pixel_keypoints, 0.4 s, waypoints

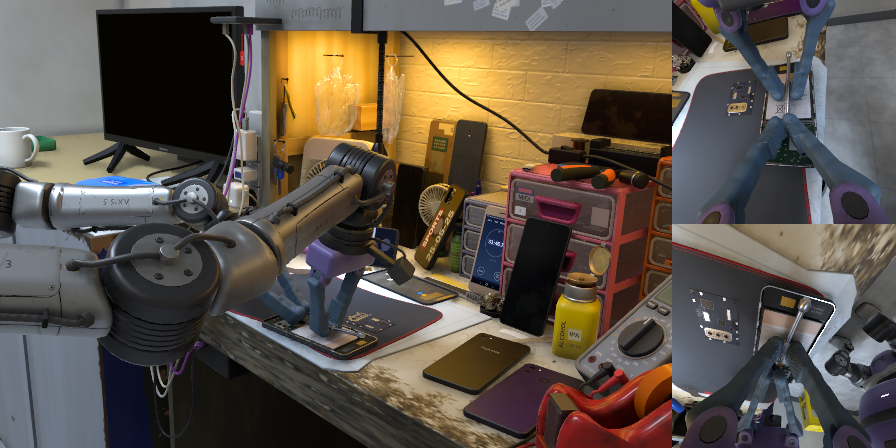R -12 130 915, -19 89 41, -67 18 -72, 7. L -54 120 953, 67 71 -22, -50 21 -84, 0. Camera 386, 2 -97 -26

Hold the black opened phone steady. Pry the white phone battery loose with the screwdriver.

R517525488504644486493649491 L404539500456636501464629501
